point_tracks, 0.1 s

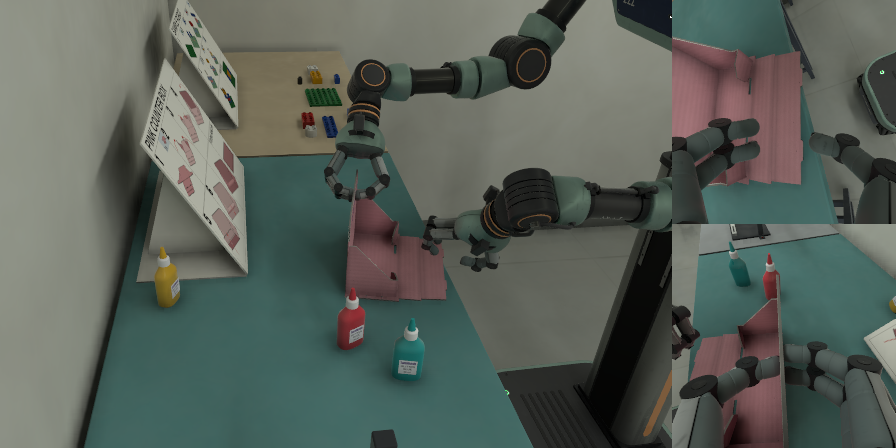R 30 -43 1097, -13 94 -31, -99 -12 6, 0, tips 0 -9 129, 12 6 130, -12 5 130. L 196 54 1089, -35 38 86, 88 46 15, 43, tips 0 31 129, 12 -29 131, -12 -29 131. Base. Camera 1525, 3 -85 -53
0: (360.0, 137.5, 1.133)
1: (357.5, 199.4, 1.096)
2: (346.3, 198.1, 1.097)
3: (0.000, -0.009, 0.129)
4: (0.012, 0.006, 0.130)
5: (-0.012, 0.005, 0.130)
10: (484.8, 228.1, 0.986)
11: (462.0, 261.8, 1.094)
12: (431.5, 245.7, 1.084)
13: (0.000, 0.031, 0.129)
14: (0.012, -0.029, 0.131)
15: (-0.012, -0.029, 0.131)
base: (0.000, 0.000, 0.000)

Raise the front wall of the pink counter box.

0: (359.0, 139.4, 1.133)
1: (355.9, 201.3, 1.096)
2: (344.7, 199.9, 1.098)
3: (0.000, 0.006, 0.117)
4: (0.012, -0.007, 0.121)
5: (-0.012, -0.009, 0.122)
10: (479.5, 234.4, 0.994)
11: (457.4, 267.3, 1.102)
12: (427.1, 251.4, 1.092)
15: (-0.012, -0.029, 0.130)
